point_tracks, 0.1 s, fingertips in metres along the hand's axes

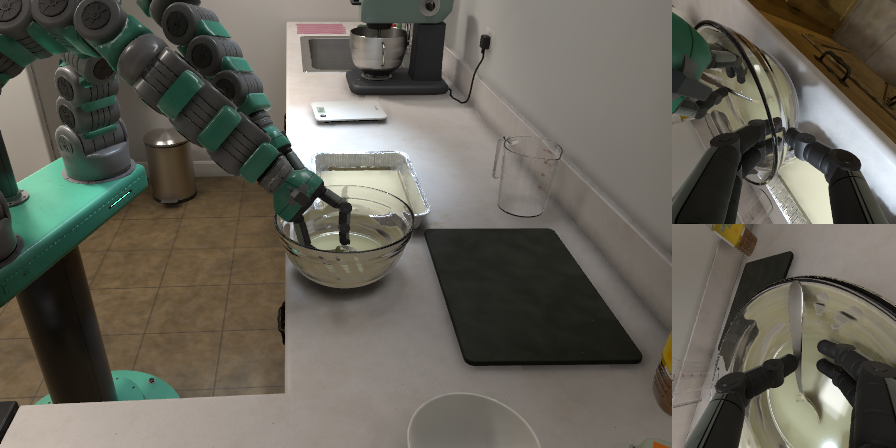R 20 25 953, 74 64 19, -65 76 -5, 21, tips 0 6 137, 12 44 147, -12 44 147. L -69 -46 1063, 49 87 1, -46 25 85, 1, tips 0 8 144, 12 -10 147, -12 -9 146. Camera 597, 2 -86 -51
0: (293.5, 191.5, 0.931)
1: (354.6, 228.2, 0.954)
2: (339.1, 246.6, 0.952)
3 thumb: (0.000, 0.006, 0.137)
4 index: (0.012, 0.044, 0.147)
5 middle: (-0.012, 0.044, 0.147)
10: (267.4, 143.7, 1.062)
11: (296.4, 200.2, 1.071)
12: (300.8, 197.1, 1.054)
13 thumb: (0.000, 0.008, 0.144)
14 index: (0.012, -0.010, 0.147)
15 middle: (-0.012, -0.009, 0.146)

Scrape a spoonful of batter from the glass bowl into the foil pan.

0: (293.6, 191.7, 0.932)
1: (354.5, 228.7, 0.954)
2: (338.9, 247.1, 0.952)
3 thumb: (0.000, 0.005, 0.137)
4 index: (0.012, 0.045, 0.147)
10: (267.0, 143.3, 1.063)
11: (296.4, 199.6, 1.072)
12: (300.7, 196.5, 1.055)
13 thumb: (0.000, -0.007, 0.138)
14 index: (0.012, 0.016, 0.131)
15 middle: (-0.012, 0.018, 0.129)
